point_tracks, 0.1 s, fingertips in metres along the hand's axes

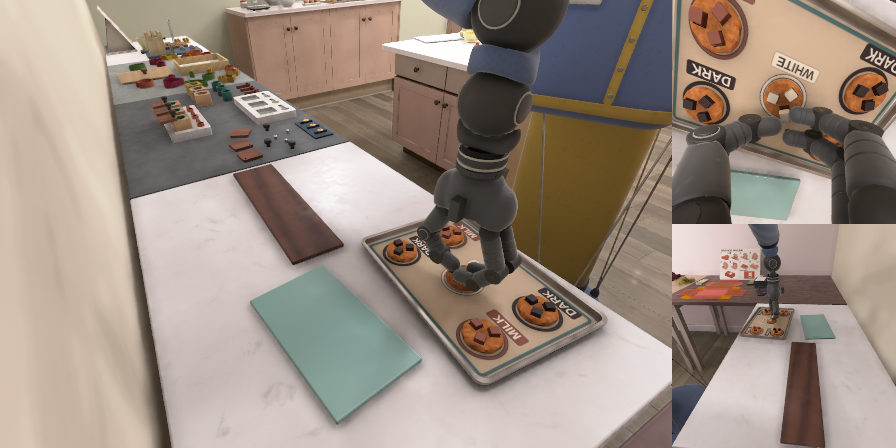R 192 75 574, 5 82 58, 68 40 -62, 3, tips 0 -14 159, 15 14 161, -15 9 159. Camera 1219, -5 -82 -58
0: (471.5, 206.3, 0.505)
1: (452.0, 267.8, 0.581)
2: (465.2, 275.0, 0.567)
3 thumb: (0.000, -0.014, 0.159)
4 index: (0.015, 0.014, 0.161)
5 middle: (-0.015, 0.009, 0.159)

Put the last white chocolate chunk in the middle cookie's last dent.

0: (471.5, 207.4, 0.506)
1: (453.0, 269.1, 0.582)
2: (464.4, 275.3, 0.569)
3 thumb: (0.000, -0.011, 0.157)
4 index: (0.015, 0.012, 0.159)
5 middle: (-0.015, 0.010, 0.159)
